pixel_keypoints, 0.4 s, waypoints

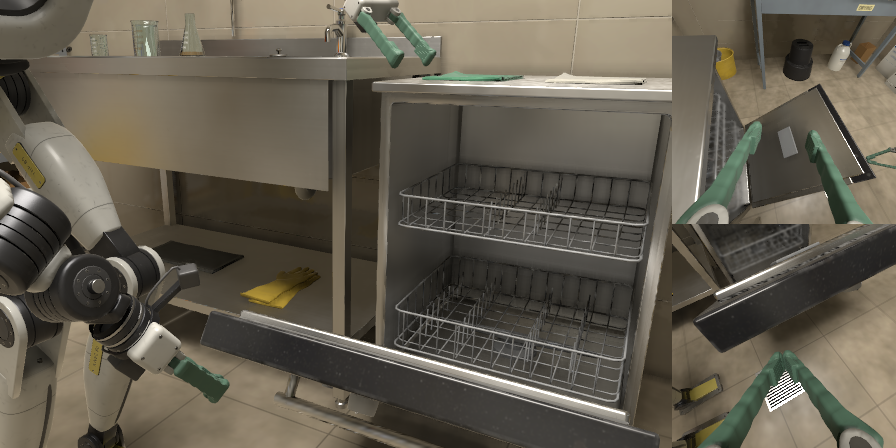R -167 224 772, 49 61 62, 65 22 -73, 0. L 137 -307 1026, 50 79 -36, -77 21 -60, 69. Camera 905, 0 -96 -29

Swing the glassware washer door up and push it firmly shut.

R340671551391728547399738543 L543190440574265464586263428
